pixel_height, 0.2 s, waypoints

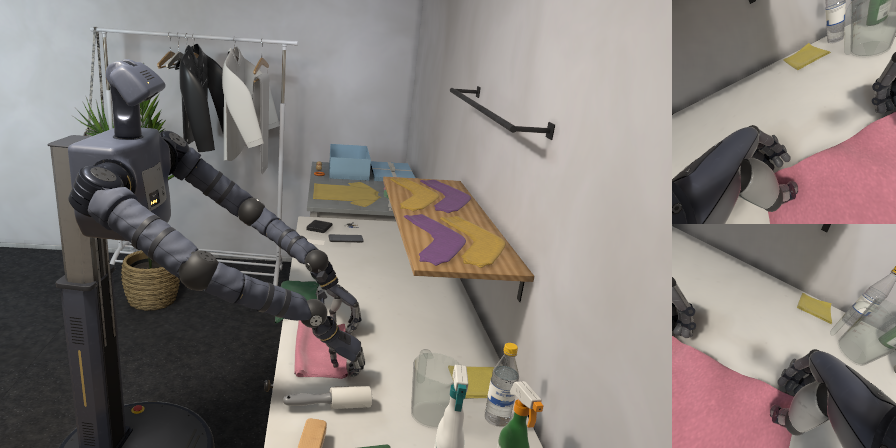R 79 914 1341, -6 97 25, 100 6 0, 28, tips 15 26 124, 21 68 125, 4 68 126, -12 69 121, -28 71 109. L 78 915 1536, -6 97 -25, -100 -6 0, 28, tips 14 -25 124, 21 -68 126, 4 -68 125, -12 -69 122, -27 -71 109. Base. Camera 1042, 2 35 94, 100 -6 0

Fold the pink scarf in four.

R347363128500500496501t500499500i500500500m500500500r500500500l500500500 L345327127500500496501t500500500i500501500m500500500r500500500l500499500 B500500500
